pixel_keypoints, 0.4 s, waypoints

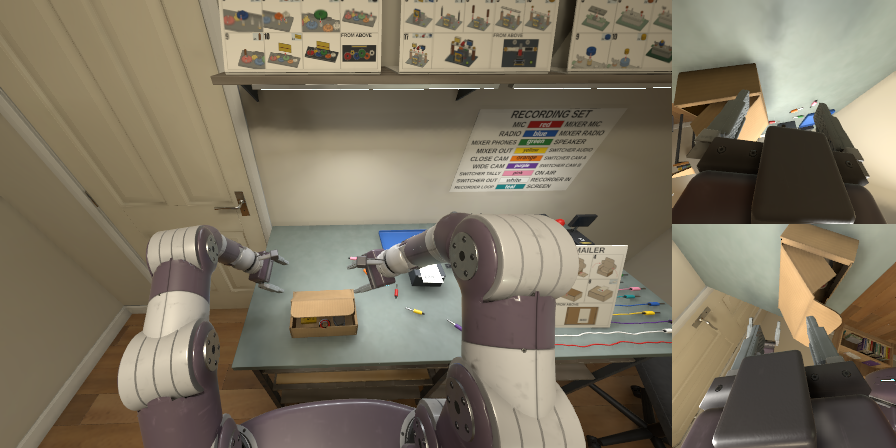R 60 162 672, -55 44 71, 26 90 -35, 61. L -198 190 817, 51 47 72, 5 -85 53, 94. Base. Head -4 40. Camera 796, 0 -77 -64

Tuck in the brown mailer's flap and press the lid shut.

R513569479489561492492601492 L445549573466544569465586572 B500500500
